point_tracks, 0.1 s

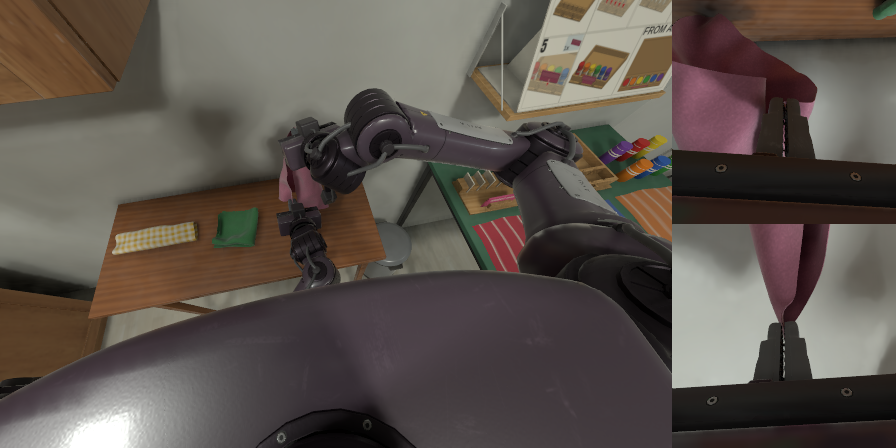R -82 -196 485, -41 -54 74, -89 40 -20, 2. L -130 -62 675, -33 -56 76, -94 20 -27, 2. Base. Head -12 63. Camera 1458, 0 -45 -89
0: (316.4, 148.7, 0.397)
1: (301.7, 130.9, 0.488)
2: (292.4, 134.1, 0.483)
10: (300.3, 225.0, 0.583)
11: (288.2, 203.2, 0.672)
12: (295.4, 201.9, 0.678)
base: (0.000, 0.000, 0.000)
head: (-0.201, 1.100)

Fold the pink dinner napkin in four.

0: (322.8, 142.8, 0.399)
1: (306.6, 125.9, 0.489)
2: (296.8, 129.3, 0.484)
10: (295.9, 221.4, 0.579)
11: (283.9, 199.1, 0.665)
12: (291.8, 198.4, 0.673)
